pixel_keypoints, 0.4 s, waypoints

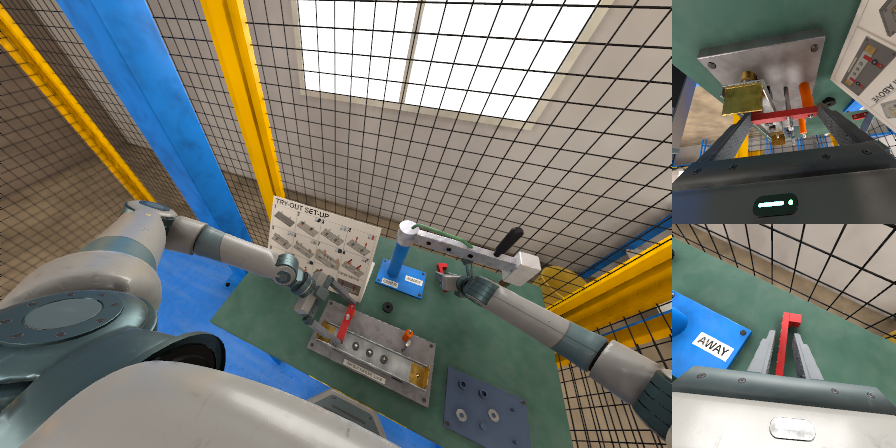R 427 204 891, 4 5 100, 100 4 -4, 33. L 26 304 711, 65 69 32, 40 -67 62, 121. Base. Camera 1668, 0 -68 -73

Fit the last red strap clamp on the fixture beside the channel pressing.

R621584500603574499608575500 L482609500516610504497677496
